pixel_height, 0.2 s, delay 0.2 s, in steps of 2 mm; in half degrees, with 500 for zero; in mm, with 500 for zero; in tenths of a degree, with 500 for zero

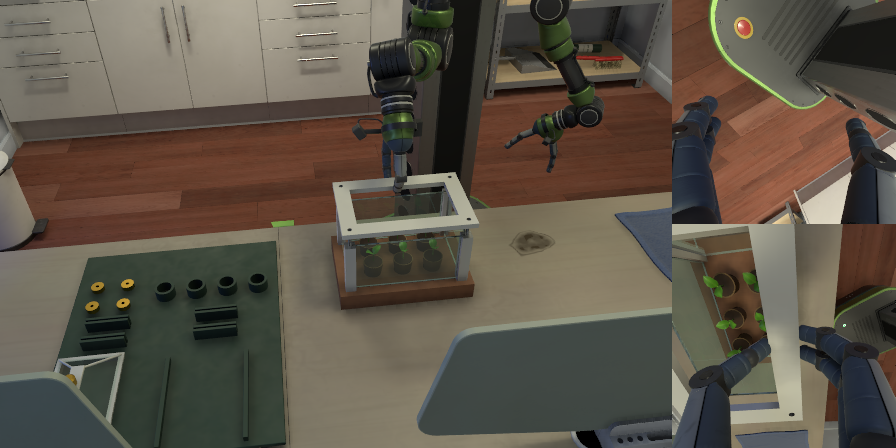R 98 704 1002, 0 100 -2, -11 2 99, 24, tips 0 -20 144, 12 21 146, -12 21 146. L 588 1078 1656, -31 94 14, -86 -34 38, 126, tips 0 75 145, 12 -74 147, -12 -74 147. Base. Camera 1640, -2 63 78, 100 3 0

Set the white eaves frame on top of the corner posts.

R394185462501500500485t500524488i500479492m500479492 L529155281500500500500 B500500500
